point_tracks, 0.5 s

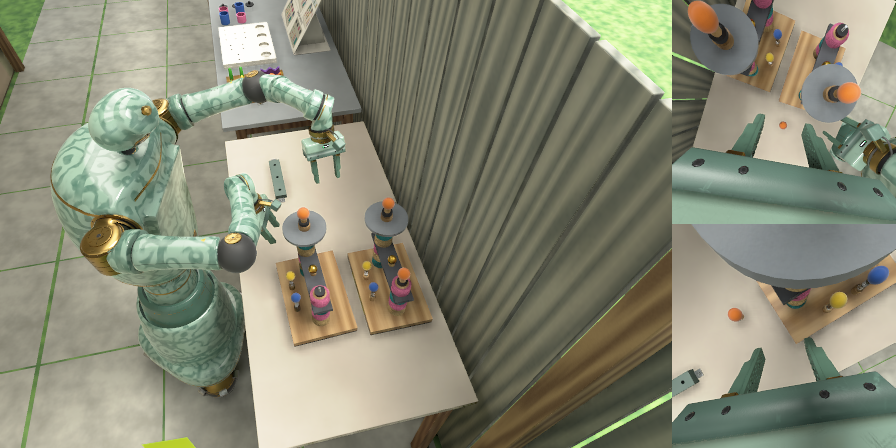R -197 25 1425, 37 60 71, -8 78 -62, 56. L -26 -139 1299, 9 79 60, -93 28 -22, 52. Base. Camera 1309, 0 -62 -79
0: (253.9, 207.2, 1.340)
1: (274.6, 221.8, 1.448)
2: (270.5, 240.7, 1.401)
10: (321.5, 137.1, 1.227)
11: (314.2, 178.1, 1.291)
12: (337.7, 171.7, 1.307)
base: (0.000, 0.000, 0.000)

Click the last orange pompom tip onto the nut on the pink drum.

0: (274.1, 196.8, 1.430)
1: (295.6, 210.8, 1.533)
2: (291.5, 228.4, 1.486)
10: (321.3, 137.1, 1.227)
11: (314.1, 178.1, 1.291)
12: (337.6, 171.7, 1.307)
